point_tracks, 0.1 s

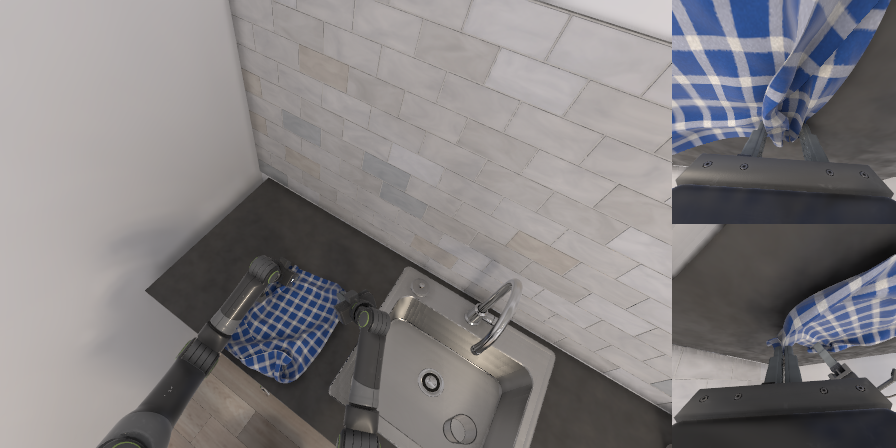R 18 226 1086, -39 -14 91, -87 39 -31, 2. L -160 168 1181, 21 18 96, -85 -46 27, 44. Camera 1267, 6 -56 -83
0: (358.1, 308.9, 0.977)
1: (343.8, 293.4, 1.090)
2: (337.7, 296.6, 1.083)
10: (274.8, 270.6, 1.066)
11: (280.5, 267.6, 1.190)
12: (295.8, 277.0, 1.173)

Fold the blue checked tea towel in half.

0: (358.1, 308.8, 0.978)
1: (343.5, 293.4, 1.090)
2: (338.0, 296.3, 1.084)
10: (275.9, 271.5, 1.068)
11: (281.6, 268.7, 1.192)
12: (296.7, 278.1, 1.174)
